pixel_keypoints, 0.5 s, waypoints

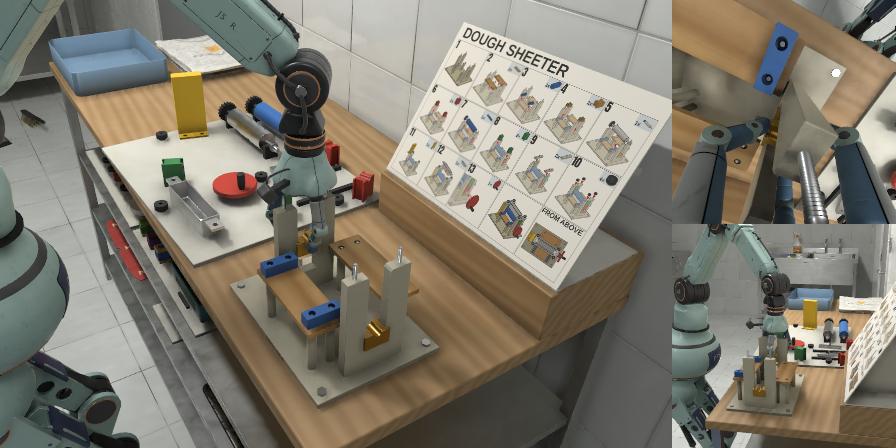R -49 19 958, -2 85 52, -45 -47 76, 30, tips 0 -26 147, 17 10 145, -19 12 145. Base. Camera 660, 2 -83 -56

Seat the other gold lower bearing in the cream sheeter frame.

R468414500477532494460502506t500492500i508505500m492504500
